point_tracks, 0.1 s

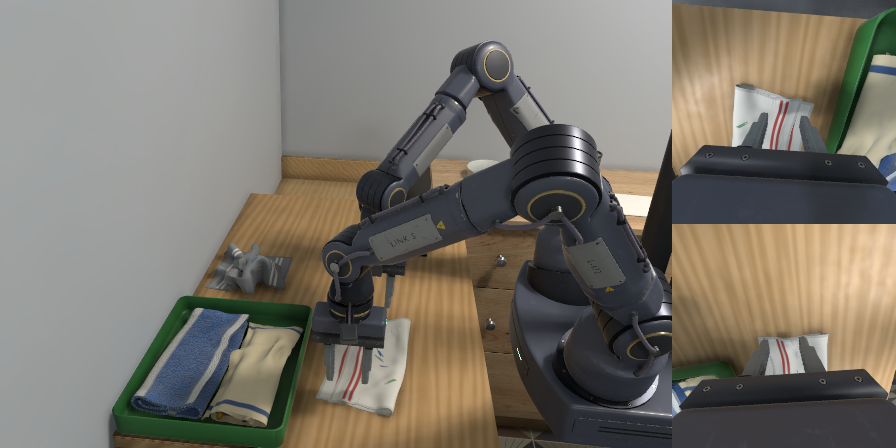R 73 144 1170, -3 89 45, 98 12 -18, 42. L 19 241 982, -2 89 46, -99 -7 11, 45. Base. Camera 706, 2 -89 -46
0: (376.8, 243.1, 1.116)
1: (357.2, 295.4, 1.175)
2: (389.2, 300.0, 1.165)
10: (348.8, 310.8, 0.927)
11: (326.9, 369.9, 0.986)
12: (367.1, 374.0, 0.979)
base: (0.000, 0.000, 0.000)

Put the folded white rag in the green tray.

0: (375.2, 228.9, 1.132)
1: (355.5, 281.1, 1.192)
2: (387.1, 285.4, 1.182)
10: (352.1, 300.8, 0.931)
11: (329.8, 362.7, 0.985)
12: (370.1, 362.5, 0.987)
